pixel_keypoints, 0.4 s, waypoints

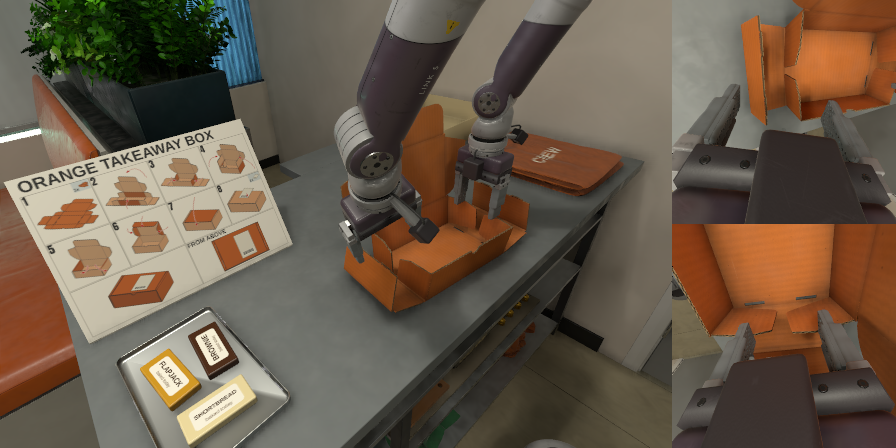R 300 -42 767, 7 82 56, -61 -41 68, 73. L 79 22 588, 20 50 84, 86 -49 9, 94. Base. Camera 498, -7 -83 -56

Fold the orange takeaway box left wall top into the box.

R645399513659489505618465512 L519484506549498526503568505 B500500500
